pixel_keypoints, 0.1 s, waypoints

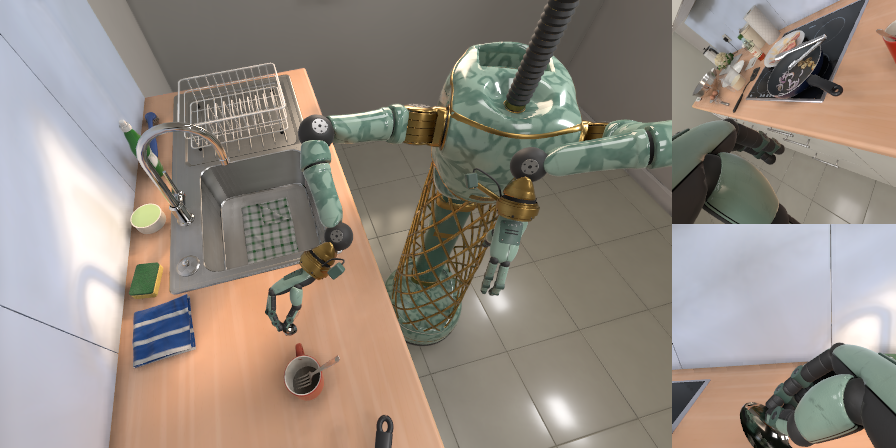R -100 195 650, -5 100 7, -100 -5 1, 0, tips 13 39 102, 17 46 105, 4 47 105. L 287 79 640, 5 56 83, 21 -82 54, 81, tips 13 10 103, 18 -89 104, 3 -89 105. Camera 1771, -4 -56 -83

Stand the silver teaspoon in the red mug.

R452599465457701415443702413t502510496i500492497m500495498 L673510501648527501649597501
